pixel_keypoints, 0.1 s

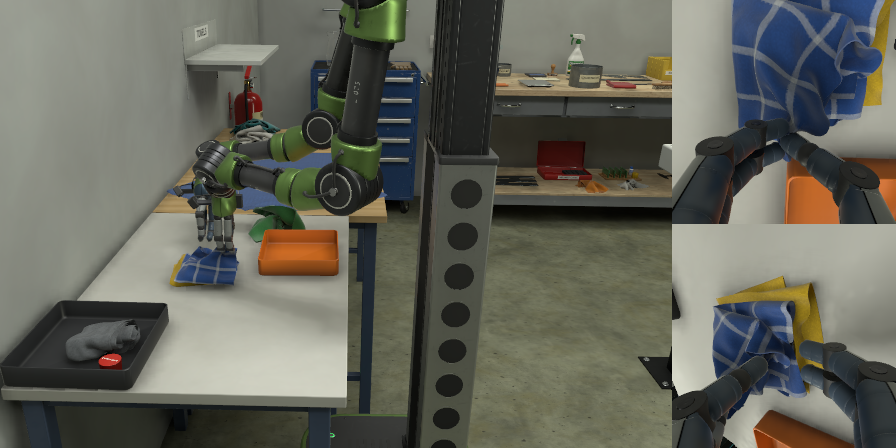R -341 25 1592, -1 99 -17, 0 17 99, 27, tips 0 -23 145, 12 21 147, -12 21 146. L -261 54 1491, -1 93 37, 4 -37 93, 0, tips 0 6 144, 12 -5 146, -12 -6 146. Base. Camera 686, 1 -93 -37

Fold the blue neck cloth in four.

R369445497365510496368514501t500499501i500500500m500501500 L388462500t500481489i500515493m500514493 B500500500
